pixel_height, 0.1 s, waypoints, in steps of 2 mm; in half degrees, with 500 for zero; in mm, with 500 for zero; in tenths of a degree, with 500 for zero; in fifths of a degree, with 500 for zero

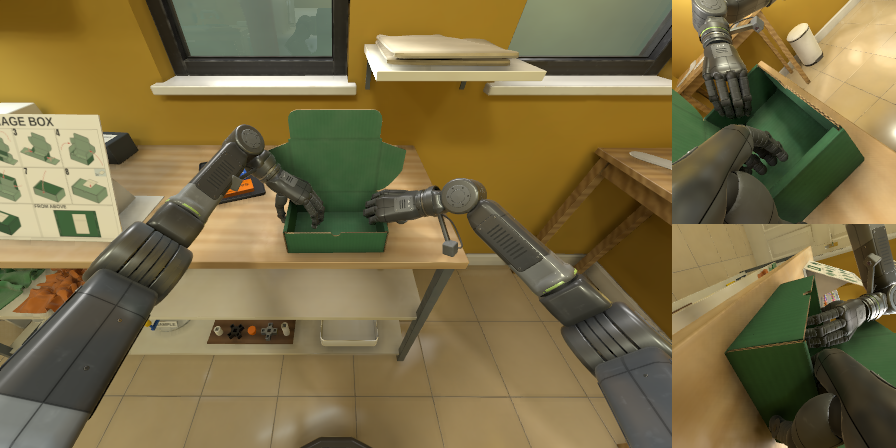R 115 449 479, -16 80 58, -99 -14 -8, 12, tips 14 35 123, 21 61 125, 4 63 124, -13 64 121, -27 65 110. L -96 445 472, 3 100 0, -98 3 19, 70, tips 14 -6 124, 21 -88 125, 4 -93 126, -13 -88 122, -27 -89 109. Base. Head 0 35. Camera 1276, 0 69 72, 100 0 0

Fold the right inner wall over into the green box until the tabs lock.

R380217419492502495505t500495500i500505500m500505500r500505500l500505500 L297212430500499500499t500500500i500500500m500504499r500500500l500499499 B500500500 E497500
